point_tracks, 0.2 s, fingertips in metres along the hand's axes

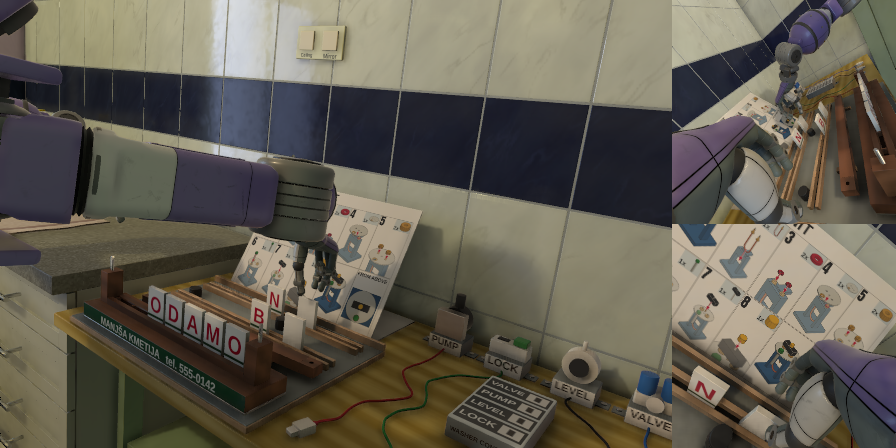R -51 123 1035, -10 97 20, 61 -10 79, 36, tips 15 21 124, 24 72 126, 6 72 125, -10 41 65. L -433 -21 1103, 20 97 16, -97 17 16, 36, tips 15 -21 124, 24 -72 126, 7 -73 125, -10 -40 66. Base. Camera 446, 11 -97 -21
0: (315.0, 226.4, 1.011)
1: (299.9, 287.9, 1.013)
2: (318.2, 282.4, 1.057)
3 thumb: (0.015, 0.021, 0.124)
4 index: (0.024, 0.072, 0.126)
5 middle: (0.006, 0.072, 0.125)
6 ring: (-0.010, 0.041, 0.065)
10: (115.3, 157.1, 1.083)
11: (118.4, 215.4, 1.108)
12: (142.4, 210.8, 1.099)
13 thumb: (0.015, -0.021, 0.124)
14 index: (0.024, -0.072, 0.126)
15 middle: (0.007, -0.073, 0.125)
16 ring: (-0.010, -0.040, 0.066)
base: (0.000, 0.000, 0.000)

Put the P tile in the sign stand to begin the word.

0: (314.4, 228.9, 1.011)
1: (300.7, 290.1, 1.016)
2: (316.3, 285.2, 1.054)
3 thumb: (0.015, 0.026, 0.124)
4 index: (0.024, 0.066, 0.126)
5 middle: (0.006, 0.067, 0.125)
10: (115.4, 157.1, 1.084)
11: (118.4, 215.4, 1.108)
12: (142.5, 210.8, 1.099)
13 thumb: (0.015, -0.022, 0.125)
